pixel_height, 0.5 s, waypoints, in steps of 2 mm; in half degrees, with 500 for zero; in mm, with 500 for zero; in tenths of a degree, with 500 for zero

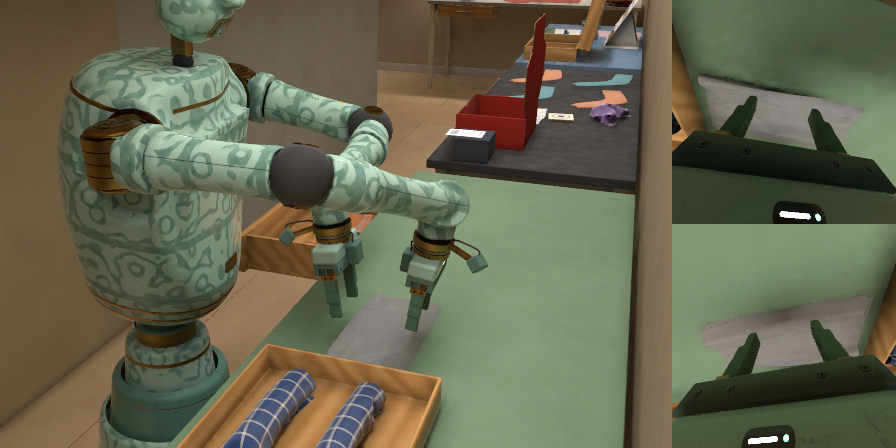R 142 648 1179, -14 99 5, -33 0 -94, 72. L 12 645 1221, 15 99 -5, 35 0 94, 72. Base. Camera 1512, 0 38 93, 100 0 0

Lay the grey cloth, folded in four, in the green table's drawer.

R409335407501500502500 L354327408499501498500 B500500500
